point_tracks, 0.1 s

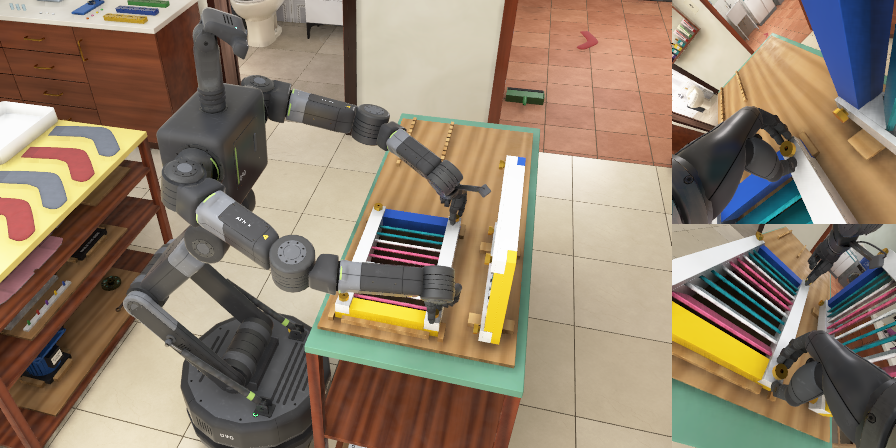R 234 210 1471, 3 78 63, 31 -60 73, 29, tips 15 25 124, 23 69 126, 6 69 126, -10 40 66, -22 39 59. L 340 -22 1756, 3 78 62, -41 58 -70, 28, tips 15 -25 124, 24 -69 126, 6 -69 126, -10 -41 66, -22 -39 60. Base. Camera 1171, -3 -78 -63
0: (436.4, 274.6, 1.396)
1: (430.8, 318.4, 1.453)
2: (434.8, 303.8, 1.489)
3: (0.015, 0.025, 0.124)
4: (0.023, 0.069, 0.126)
5: (0.006, 0.069, 0.126)
6: (-0.010, 0.040, 0.066)
7: (-0.022, 0.039, 0.059)
10: (458.0, 180.6, 1.681)
11: (451.7, 220.2, 1.739)
12: (456.4, 210.5, 1.773)
13: (0.015, -0.025, 0.124)
14: (0.024, -0.069, 0.126)
15: (0.006, -0.069, 0.126)
16: (-0.010, -0.041, 0.066)
17: (-0.022, -0.039, 0.060)
base: (0.000, 0.000, 0.000)

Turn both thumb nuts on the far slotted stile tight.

0: (436.6, 274.8, 1.396)
1: (430.9, 317.3, 1.456)
2: (434.9, 305.3, 1.486)
3: (0.015, 0.029, 0.124)
4: (0.023, 0.063, 0.126)
5: (0.006, 0.063, 0.126)
7: (-0.021, 0.039, 0.059)
10: (458.1, 181.0, 1.681)
11: (452.0, 219.6, 1.742)
12: (456.4, 211.7, 1.769)
13: (0.015, -0.030, 0.124)
14: (0.024, -0.062, 0.126)
15: (0.006, -0.064, 0.126)
17: (-0.021, -0.039, 0.060)
